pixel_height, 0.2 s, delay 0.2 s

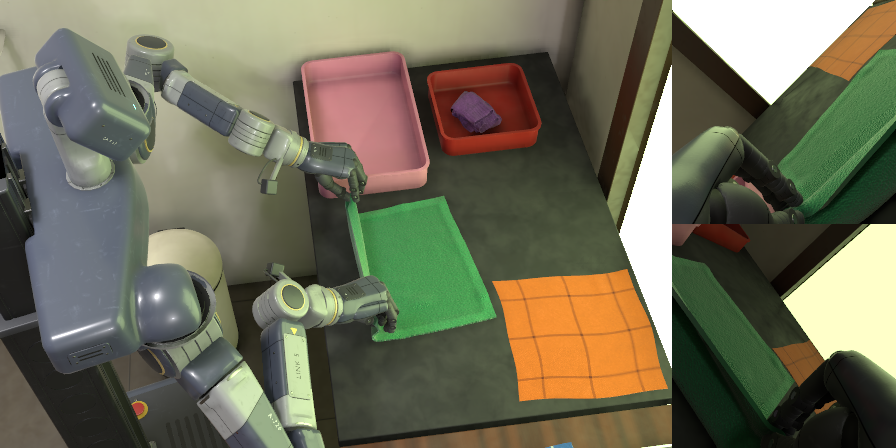R 6 1350 872, 33 94 3, 79 -29 54, 0, tips 18 37 125, 21 51 126, 7 47 126, -13 47 122, -28 49 109. L -36 1348 1150, 33 94 4, -94 33 8, 0, tips 16 -38 125, 22 -53 126, 7 -51 126, -13 -47 122, -28 -49 110. Base. Camera 1429, -4 78 62, 100 5 0

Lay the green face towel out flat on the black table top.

R353334032500498499500t501533484i498480491m497490494r500500500l500501500 L331211033500499499500t503465483i497522490m498511494r500500500l500500500 B500500500
